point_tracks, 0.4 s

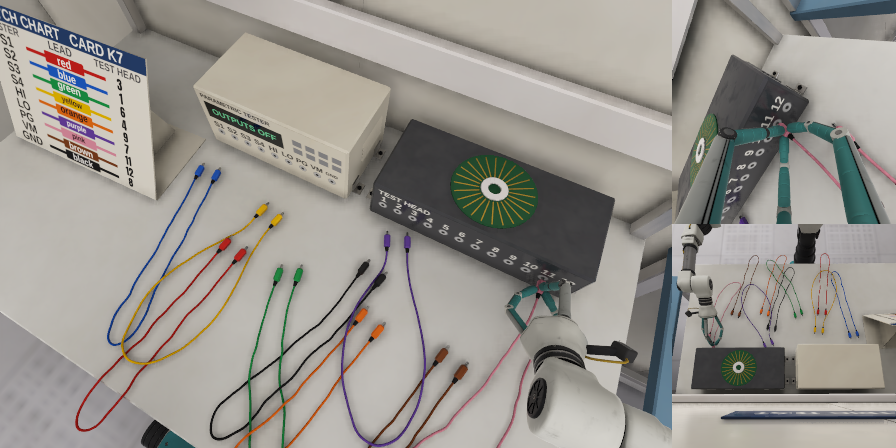R 374 121 683, 37 -32 87, -30 85 44, 7, tips 0 -5 197, 10 6 199, -10 6 199. Base. Camera 724, 0 -45 -89
0: (548.9, 326.7, 0.579)
1: (544.4, 283.7, 0.677)
2: (536.6, 294.9, 0.689)
3: (0.000, -0.005, 0.197)
4: (0.010, 0.006, 0.199)
5: (-0.010, 0.006, 0.199)
base: (0.000, 0.000, 0.000)

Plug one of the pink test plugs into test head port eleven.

0: (549.3, 323.1, 0.580)
1: (545.7, 279.4, 0.677)
2: (536.3, 292.8, 0.692)
3: (0.000, 0.002, 0.194)
4: (-0.017, -0.005, 0.187)
5: (0.016, -0.006, 0.187)
